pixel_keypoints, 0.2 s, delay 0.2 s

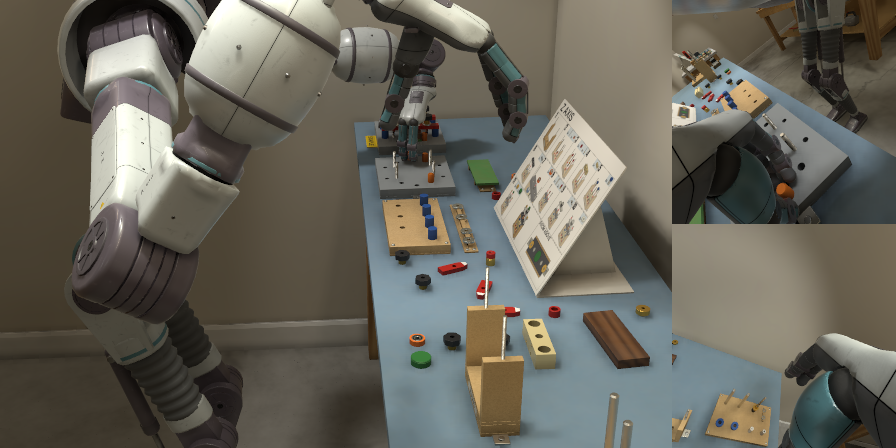R 131 -122 1063, 5 90 43, 97 6 -24, 119, tips 21 -14 152, 30 130 154, 6 130 155. L 195 -189 2400, 2 91 42, 23 -42 88, 20, tips 21 -37 153, 34 -76 154, 9 -78 155. Base. Camera 1696, -3 -91 -42

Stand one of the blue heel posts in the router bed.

R612188500t500500500i500500500m500500500 L573324499574385501572394498t500502500i500495500m500496500 B500500500
